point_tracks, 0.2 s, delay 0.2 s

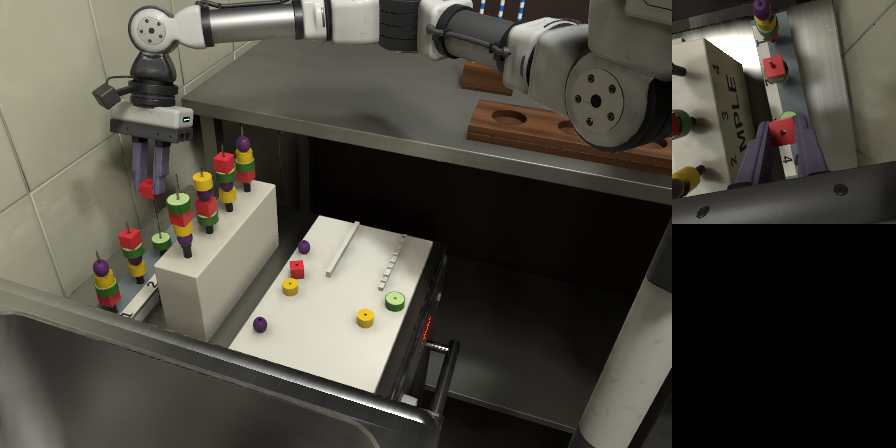R -283 -60 905, -12 96 27, -95 -19 25, 21. Base. Camera 664, 1 -81 -59
0: (151.8, 103.6, 0.873)
1: (160.6, 185.7, 0.900)
2: (137.0, 181.0, 0.910)
base: (0.000, 0.000, 0.000)

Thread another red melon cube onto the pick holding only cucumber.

0: (156.2, 127.5, 0.896)
1: (163.4, 206.6, 0.924)
2: (142.9, 202.3, 0.933)
